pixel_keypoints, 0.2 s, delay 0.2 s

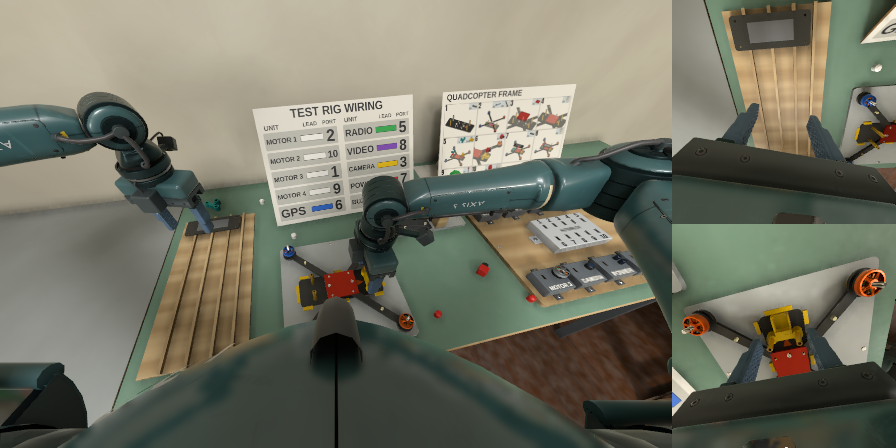R 70 107 487, 0 67 74, 20 73 -66, 62. L -300 1 457, 0 67 75, 100 7 -6, 68. Base. Head 0 48. Camera 477, 0 -67 -74

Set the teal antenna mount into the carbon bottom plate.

R580490418560527438569578429 L328413627378469645338494560 B500500500
